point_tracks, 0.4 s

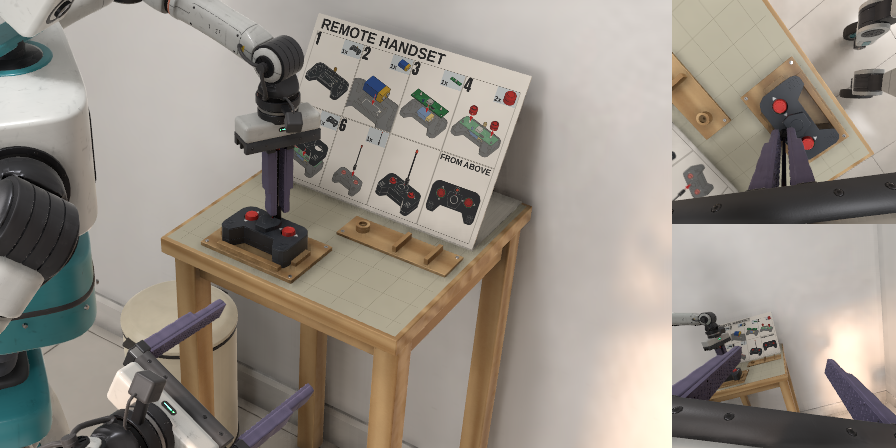R -88 145 1246, 58 -37 73, 72 65 -24, 128. L -96 -32 1831, -3 84 54, -89 22 -40, 11. Base. Camera 1051, 4 -84 -55
0: (182.2, 405.3, 1.159)
1: (209.7, 308.4, 1.265)
2: (302.8, 398.9, 1.228)
10: (276.8, 139.1, 1.766)
11: (267.7, 205.7, 1.825)
12: (285.1, 201.6, 1.837)
base: (0.000, 0.000, 0.000)

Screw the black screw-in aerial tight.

0: (182.3, 405.2, 1.159)
1: (209.8, 308.4, 1.265)
2: (302.9, 398.9, 1.228)
10: (277.0, 138.9, 1.766)
11: (271.6, 201.8, 1.835)
12: (282.2, 205.1, 1.827)
